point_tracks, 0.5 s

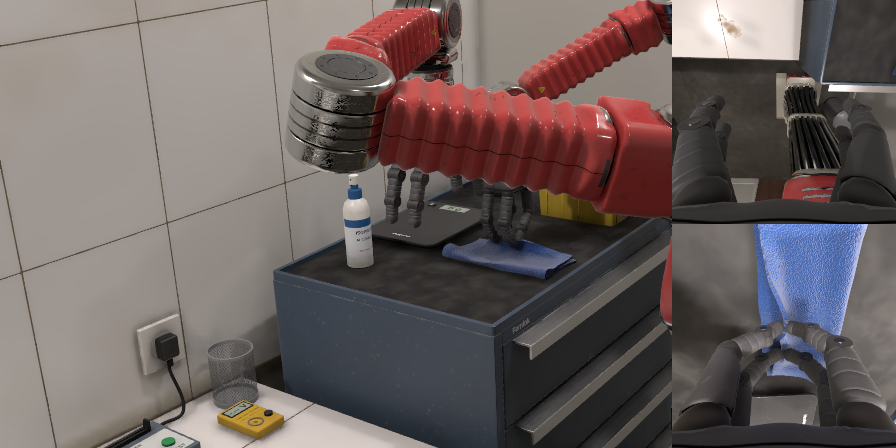R 302 23 1734, 5 96 28, -65 25 -72, 0, tips 19 -7 146, 18 10 146, -18 7 145, -18 -9 147. L 134 -32 1311, 8 95 31, 65 -29 70, 126, tips 18 74 147, 18 -74 147, -18 -74 147, -18 74 147. Camera 629, -8 -95 -32
0: (506.5, 169.9, 1.700)
1: (509.4, 234.7, 1.741)
2: (503.4, 237.7, 1.727)
3: (0.019, -0.007, 0.146)
4: (0.018, 0.010, 0.146)
5: (-0.018, 0.007, 0.145)
6: (-0.018, -0.009, 0.147)
10: (431.0, 110.5, 1.274)
11: (466.7, 184.5, 1.362)
12: (402.6, 214.6, 1.260)
13: (0.018, 0.074, 0.147)
14: (0.018, -0.074, 0.147)
15: (-0.018, -0.074, 0.147)
16: (-0.018, 0.074, 0.147)

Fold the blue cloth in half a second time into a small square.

0: (516.3, 167.8, 1.721)
1: (514.1, 234.7, 1.749)
2: (508.2, 235.9, 1.734)
3: (0.019, 0.016, 0.132)
4: (0.018, -0.023, 0.125)
5: (-0.018, -0.025, 0.125)
6: (-0.018, 0.026, 0.125)
10: (431.3, 110.4, 1.274)
11: (466.8, 184.5, 1.363)
12: (402.8, 214.5, 1.261)
